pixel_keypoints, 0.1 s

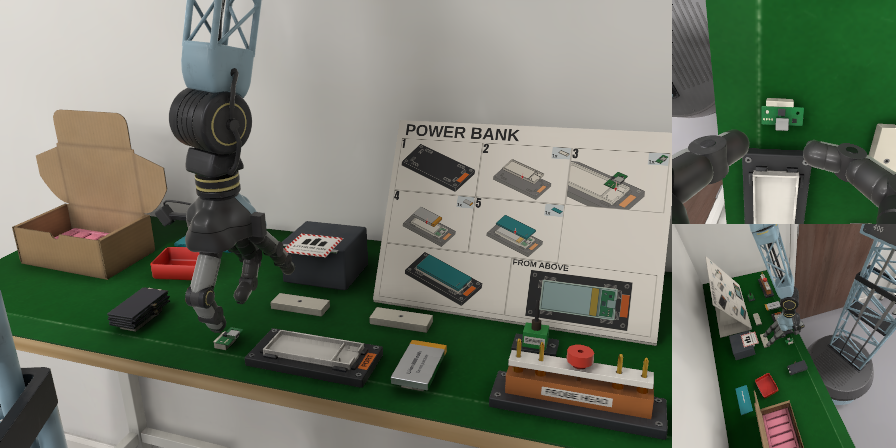R -150 121 1018, 5 93 37, 38 -36 85, 46, tips 0 -43 168, 30 124 157, 0 26 160, -30 124 157. Camera 540, -5 -93 -37

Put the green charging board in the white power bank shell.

R386513502386639508404614497t500510490i500500500m500495500r500500500
